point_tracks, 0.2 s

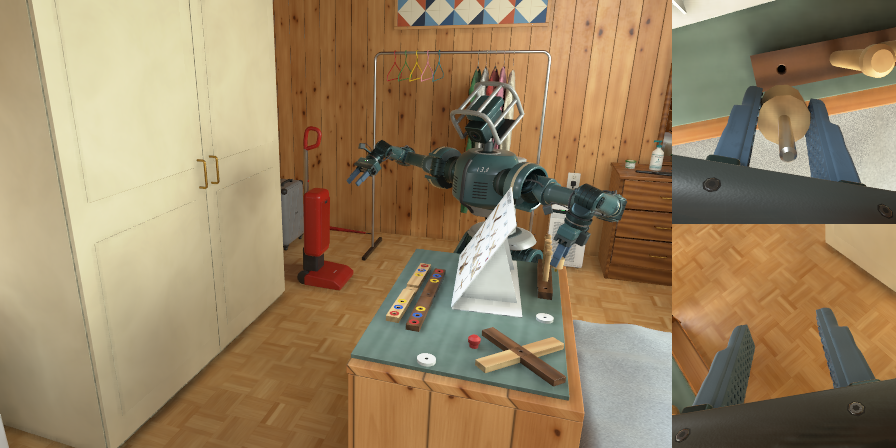R 77 -181 2209, -63 72 -29, -62 -24 75, 47. L 645 106 1505, -21 86 47, 69 -21 69, 32. Base. Camera 1544, -1 -95 -31
0: (370.1, 161.4, 2.244)
1: (358.1, 182.0, 2.184)
2: (347.9, 179.2, 2.234)
10: (574.2, 224.1, 1.449)
11: (560.1, 257.1, 1.524)
12: (553.0, 261.7, 1.487)
base: (0.000, 0.000, 0.000)

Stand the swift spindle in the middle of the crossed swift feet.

10: (573.4, 212.9, 1.445)
11: (554.6, 247.8, 1.506)
12: (552.7, 249.7, 1.489)
